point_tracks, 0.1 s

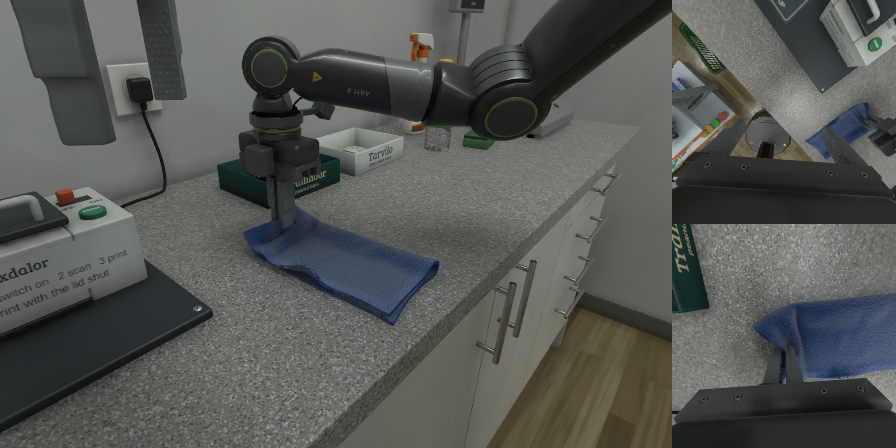R -78 -9 605, 0 90 44, 79 28 -55, 5. L -114 -73 237, 0 90 44, -5 -44 90, 110. Camera 299, 0 -90 -44
0: (276.5, 135.2, 0.552)
1: (275.3, 214.5, 0.612)
2: (287.6, 219.1, 0.599)
10: (76.7, -185.4, 0.184)
11: (169.4, 79.7, 0.295)
12: (76.9, 118.3, 0.179)

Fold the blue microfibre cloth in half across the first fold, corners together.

0: (291.8, 115.8, 0.524)
1: (290.6, 201.4, 0.583)
2: (301.1, 205.0, 0.572)
10: (78.3, -187.0, 0.184)
11: (170.7, 79.3, 0.295)
12: (78.5, 117.8, 0.178)
